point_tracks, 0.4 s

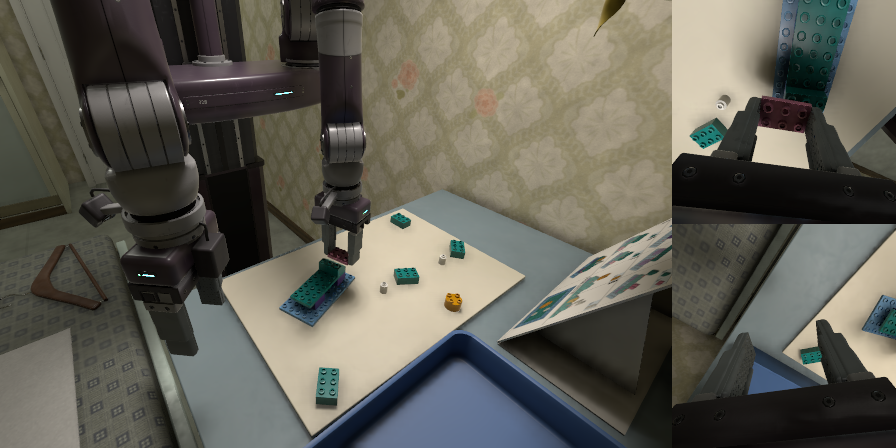R -162 111 381, -1 85 53, 10 -52 84, 64. L 11 56 648, 0 85 53, -82 -30 49, 47. Base. Camera 1269, 1 -85 -53
0: (171.2, 231.9, 0.318)
1: (179.1, 347.4, 0.346)
2: (212.3, 291.9, 0.417)
10: (341.3, 197.4, 0.584)
11: (327.1, 245.1, 0.664)
12: (354.9, 256.8, 0.631)
base: (0.000, 0.000, 0.000)

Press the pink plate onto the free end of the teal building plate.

0: (170.7, 232.4, 0.318)
1: (178.6, 347.8, 0.346)
2: (212.0, 292.3, 0.417)
10: (302.5, 224.6, 0.545)
11: (293.7, 273.3, 0.621)
12: (317.8, 284.7, 0.595)
